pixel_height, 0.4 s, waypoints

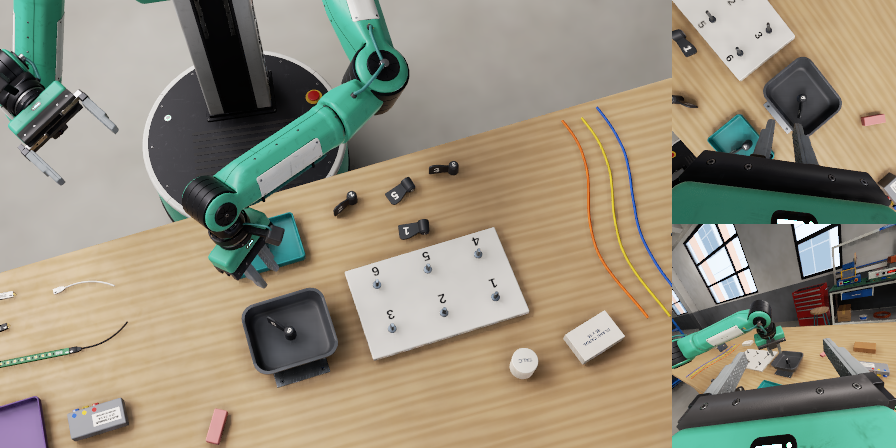R -475 1270 735, 73 7 -68, -68 10 -73, 110. L -194 1451 588, 30 93 -19, -53 0 -84, 26. Camera 1599, -4 90 42, 100 5 0

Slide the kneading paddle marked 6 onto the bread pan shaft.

done
